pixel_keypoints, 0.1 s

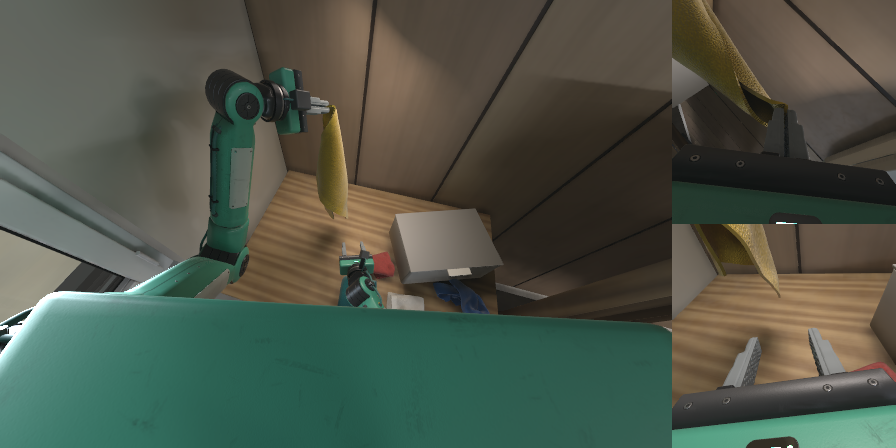R 62 81 826, -6 -57 82, 100 -6 3, 55. L -31 -270 519, 66 -29 69, -8 -94 -32, 2. Base. Head 3 58. Camera 1702, 0 -53 -85

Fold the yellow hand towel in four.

R519563527507527518523525518 L444318498486319500487330496 B500500500 E499500
